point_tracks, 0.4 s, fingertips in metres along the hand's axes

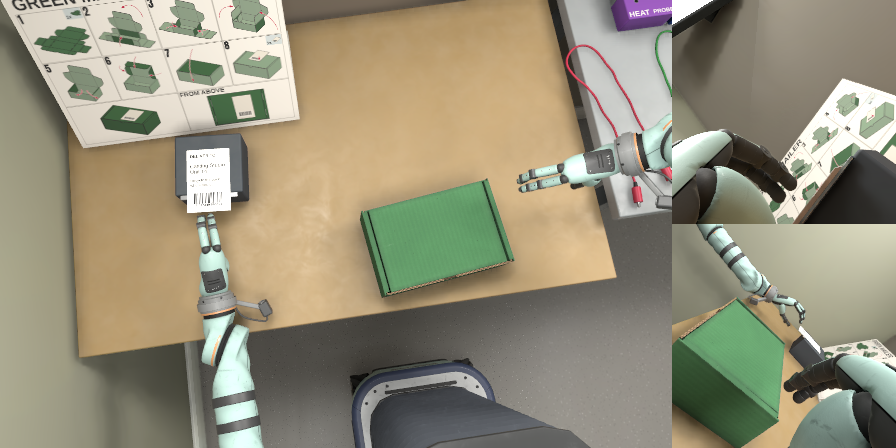R 353 -64 888, -26 21 94, -96 2 -27, 81, tips 13 -11 103, 18 89 104, 3 89 106. L -217 7 932, -23 -77 60, 3 61 79, 33, tips 12 -16 104, 18 -62 106, 4 -62 105. Base. Camera 1810, 0 -20 -98
0: (601.9, 161.0, 0.775)
1: (574.8, 184.2, 0.902)
2: (522.6, 184.5, 0.874)
3 thumb: (0.013, -0.011, 0.103)
4 index: (0.018, 0.089, 0.104)
5 middle: (0.003, 0.089, 0.106)
10: (217.2, 284.9, 0.861)
11: (213.3, 236.1, 0.953)
12: (206.7, 217.7, 0.911)
13 thumb: (0.012, -0.016, 0.104)
14 index: (0.018, -0.062, 0.106)
15 middle: (0.004, -0.062, 0.105)
base: (0.000, 0.000, 0.000)

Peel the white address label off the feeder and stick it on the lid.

0: (601.9, 160.8, 0.775)
1: (574.7, 184.1, 0.901)
2: (522.6, 184.4, 0.874)
3 thumb: (0.013, -0.010, 0.103)
4 index: (0.018, 0.088, 0.104)
10: (217.6, 281.2, 0.862)
11: (213.0, 231.1, 0.950)
12: (207.8, 216.2, 0.917)
13 thumb: (0.013, -0.022, 0.104)
14 index: (0.018, -0.056, 0.106)
15 middle: (0.004, -0.057, 0.105)
